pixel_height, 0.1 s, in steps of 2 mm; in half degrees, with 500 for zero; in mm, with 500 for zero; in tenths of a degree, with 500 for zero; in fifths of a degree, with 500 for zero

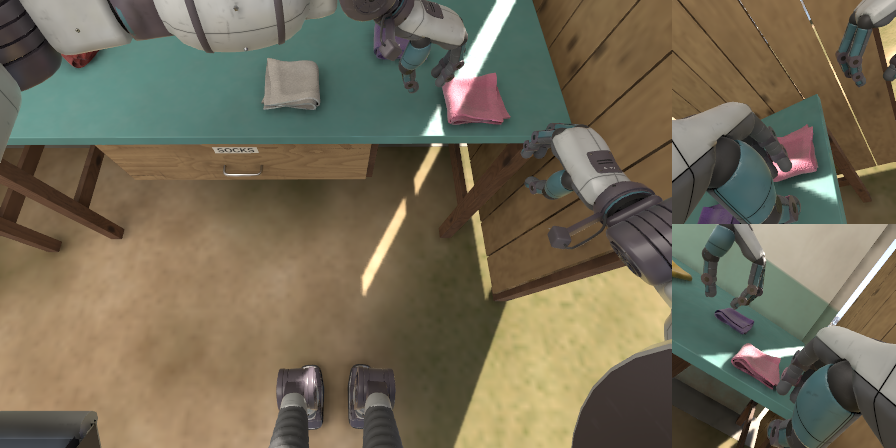R 360 523 314, 0 92 40, 0 -40 92, 33, tips 21 31 153, 30 85 154, 6 85 155. L 174 488 485, 10 99 5, -95 11 -31, 32, tips 22 -32 153, 30 -83 154, 6 -85 154. Base. Head 0 69. Camera 1431, 0 93 36, 100 0 0

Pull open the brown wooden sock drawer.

R533166454500500500499t500500500i500500500m500500500 L406084472502487495495t500494499i500504499m500502500 B500500500 E500499
